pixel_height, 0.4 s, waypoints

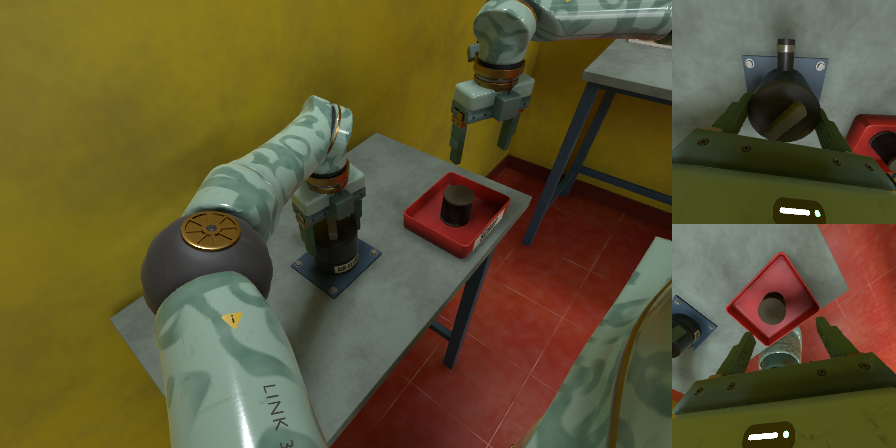R 220 390 549, 0 100 -1, 94 0 34, 85. L -42 479 447, -1 100 0, 81 1 58, 84. Camera 551, -6 71 70, 100 8 0

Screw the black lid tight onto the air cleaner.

R479148161 L332234072500501500514
